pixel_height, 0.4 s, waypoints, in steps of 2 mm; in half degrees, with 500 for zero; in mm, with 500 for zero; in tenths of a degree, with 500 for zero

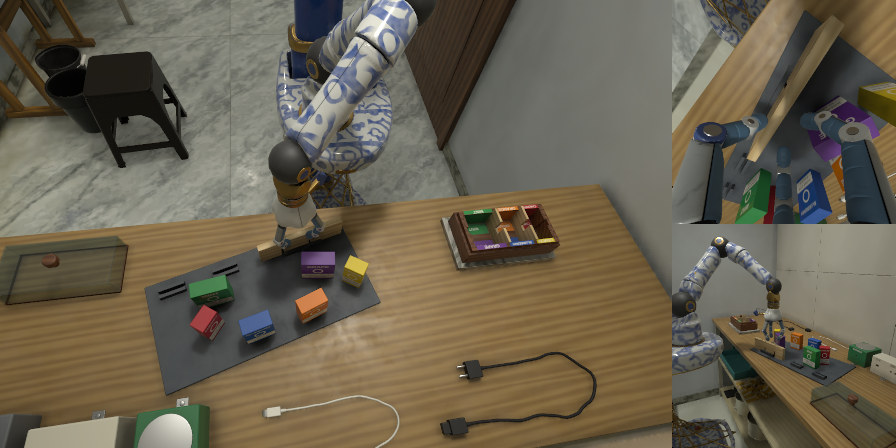R -48 727 393, 0 100 0, 41 0 -91, 44, tips 0 -30 146, 26 15 146, -26 15 146. Base. Camera 1610, 5 87 50, 100 -6 0

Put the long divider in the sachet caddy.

R295238425500500500500t500500500i500500500m500500500 B500500500
